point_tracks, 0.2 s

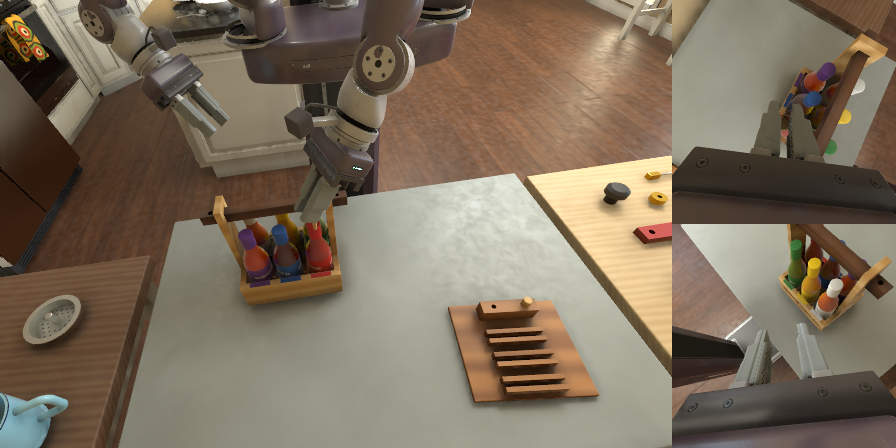R -234 -193 632, 64 66 39, -38 71 -59, 32. L -42 -21 500, -45 75 48, -44 -65 61, 14. Base. Camera 614, -7 -65 -75
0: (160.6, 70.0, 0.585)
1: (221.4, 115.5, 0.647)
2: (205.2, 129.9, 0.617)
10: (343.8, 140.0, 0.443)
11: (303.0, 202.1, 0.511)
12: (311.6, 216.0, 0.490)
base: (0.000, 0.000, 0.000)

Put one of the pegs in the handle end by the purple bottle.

10: (305.0, 128.3, 0.435)
11: (268.9, 192.1, 0.503)
12: (271.8, 200.6, 0.490)
